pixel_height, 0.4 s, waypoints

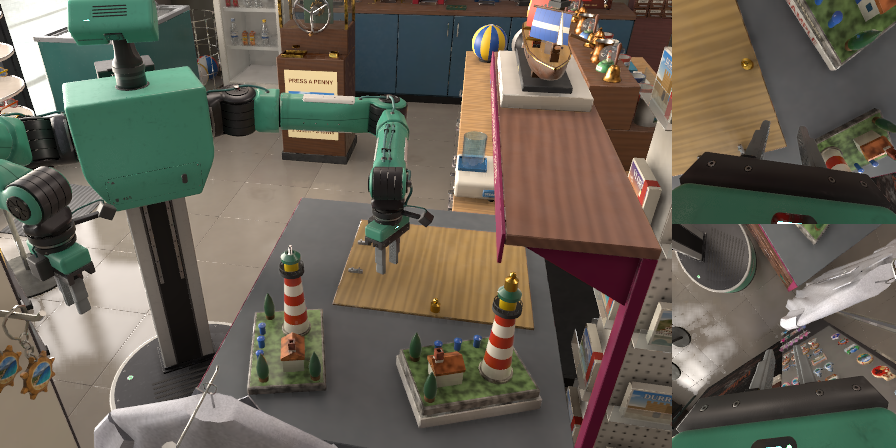R -458 617 750, 1 100 0, 80 -1 -61, 28. L 103 779 1066, 2 100 -2, -64 -1 -77, 41. Base. Camera 954, -1 53 85, 100 2 0

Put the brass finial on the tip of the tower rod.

R076301337 L436288075502500502500 B500500500
